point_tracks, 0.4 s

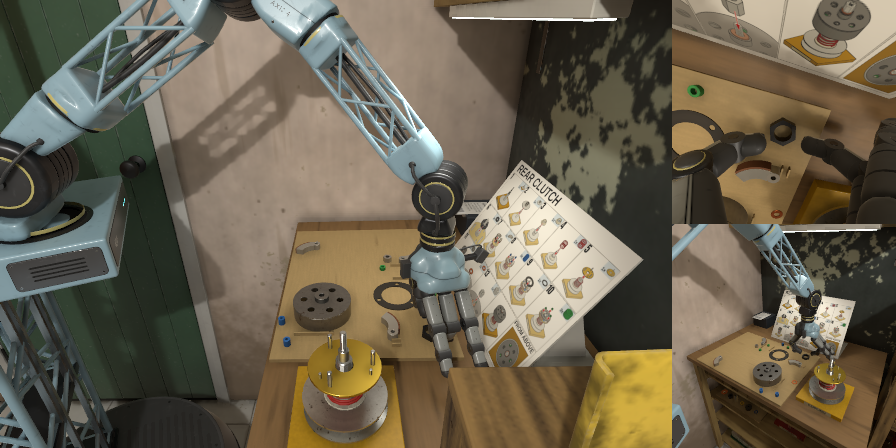R 185 194 776, 5 90 43, 21 41 -89, 41, tips 0 -33 158, 30 122 159, 0 31 160, -30 125 157. Camera 570, -4 -89 -46
0: (434.2, 270.7, 0.725)
1: (424.4, 314.1, 0.803)
2: (437.9, 334.1, 0.749)
3: (0.000, -0.033, 0.158)
4: (0.030, 0.122, 0.159)
5: (0.000, 0.031, 0.160)
6: (-0.030, 0.125, 0.157)

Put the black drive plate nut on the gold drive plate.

0: (434.1, 272.7, 0.727)
1: (424.0, 315.8, 0.806)
2: (438.2, 335.8, 0.751)
4: (0.030, 0.125, 0.157)
6: (-0.030, 0.125, 0.156)
